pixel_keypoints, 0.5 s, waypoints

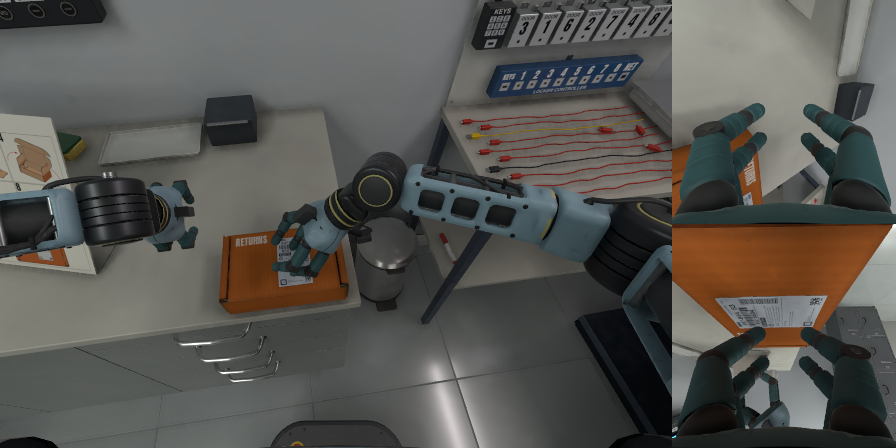R -85 53 569, -66 50 55, 14 81 -57, 36, tips 20 -27 131, 19 25 132, -19 25 131, -19 -25 131. L -278 -13 584, -15 0 99, -11 -99 -2, 39, tips 18 28 131, 19 -28 131, -19 -28 131, -19 28 131. Base. Head 0 55. Camera 1494, 0 -57 -82

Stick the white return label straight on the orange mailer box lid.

R569437395507479414514525404t499498500i500503499m500503500r500497500 L317486495342461496346515496t500500500i500500500m500500500r500500500 B499500500
